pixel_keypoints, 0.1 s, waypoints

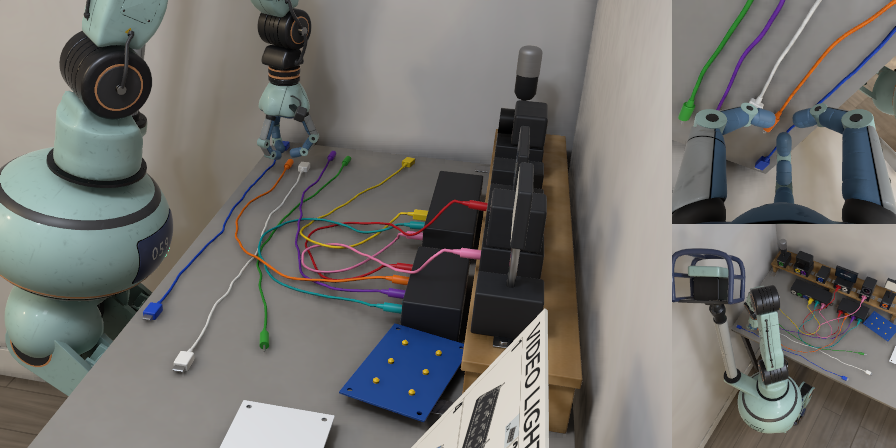R -101 -133 1629, -3 89 45, -99 -9 10, 22, tips 0 -19 133, 17 10 133, -17 10 133. Base. Camera 652, 3 -89 -45

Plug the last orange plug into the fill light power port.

R448331507455418507439417506t500505500i495497500m505497500 B500500500
